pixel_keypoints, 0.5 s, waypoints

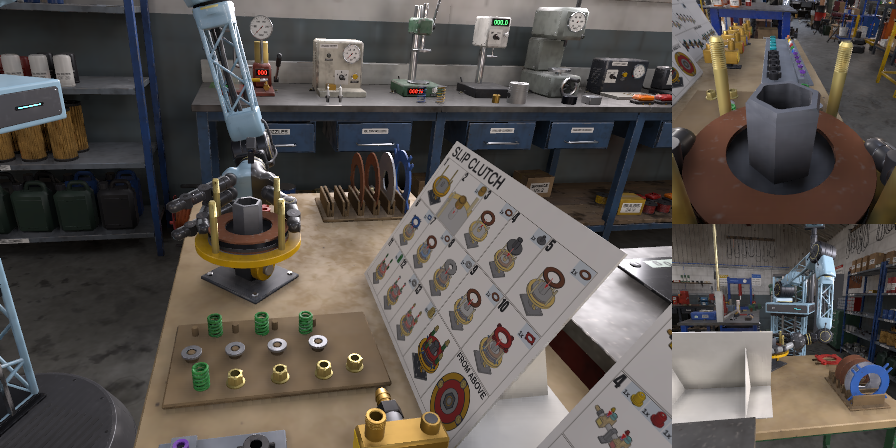R -159 0 853, 10 59 -80, -99 1 -12, 134, tips 0 -82 175, 30 127 155, 0 75 178, -30 126 155. Base. Camera 1308, 4 -91 -41

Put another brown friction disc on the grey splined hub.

R414452503450504502372506504t500505501i500501499m500494501r500502498 B500500500
